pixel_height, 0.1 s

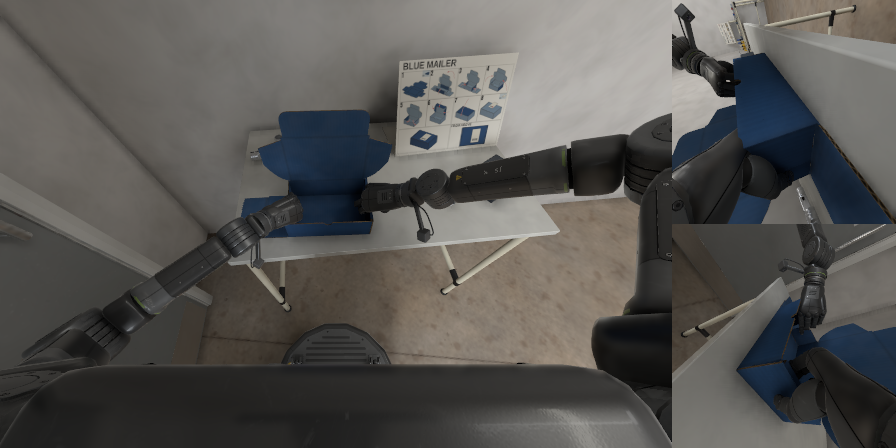R 97 544 405, -10 88 47, -99 -9 -5, 4, tips 15 38 124, 24 57 125, 6 58 125, -10 40 61, -21 39 56. L -140 544 427, -13 45 89, -99 -3 -13, 0, tips 14 -37 124, 17 -54 125, 6 -45 62, -10 -43 56, -22 -41 51. Base. Head 0 55. Camera 589, 0 84 54, 100 0 0

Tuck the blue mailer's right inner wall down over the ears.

R367209037499500500496t502513495i499495498m500494498r500500498l501500499 L290202041502500500501t501500500i500499500m500500500r500500500l501501501 B500500500
